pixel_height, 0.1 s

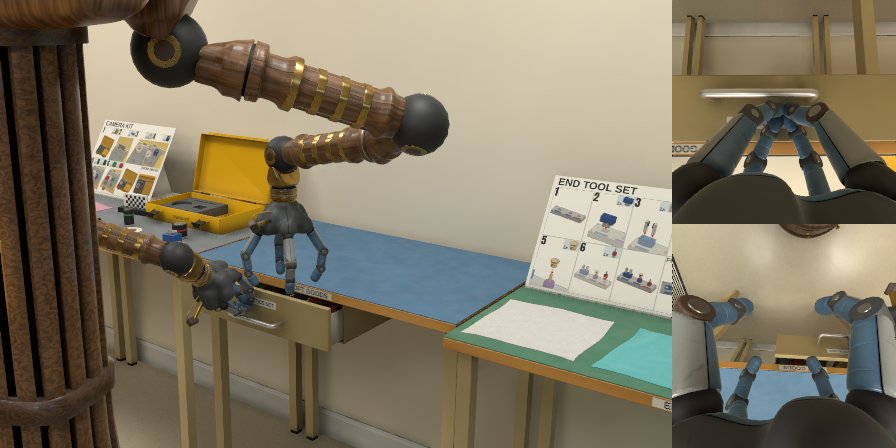R -117 573 1686, 0 100 0, -21 0 98, 118, tips 0 -68 179, 69 0 179, 0 69 179, -68 0 179. L -245 731 1928, 47 64 61, -84 54 7, 3, tips 0 10 180, 11 -1 181, 0 -12 179, -11 -1 180. Base. Camera 795, 0 26 97, 100 0 0

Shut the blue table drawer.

R284275223500500500499t500500500i500500500m500500500r500500501 L247301065503500497497t500494497i492500496m500506497r508499496 B500500500
